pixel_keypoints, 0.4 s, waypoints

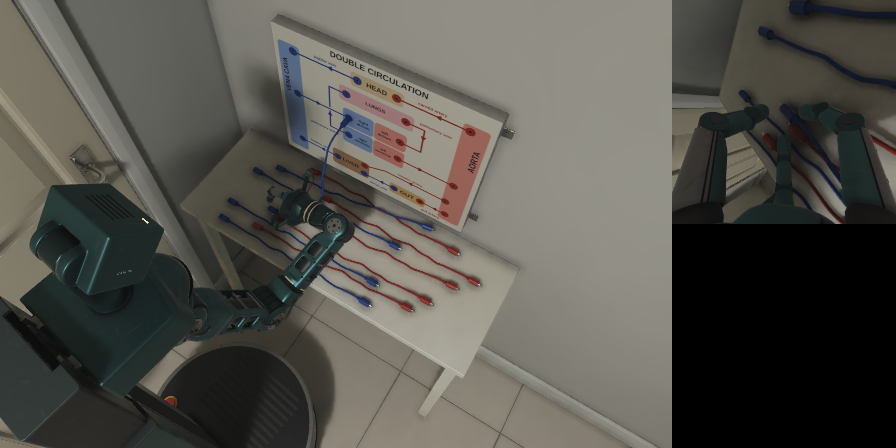R -160 -45 1436, -55 -2 83, 57 73 39, 42, tips 0 -29 153, 25 14 153, -25 15 152. Base. Camera 1262, -2 -50 -87

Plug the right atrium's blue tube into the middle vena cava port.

R464475499437466502448485498t500504499i495497499m504498499 B500500500
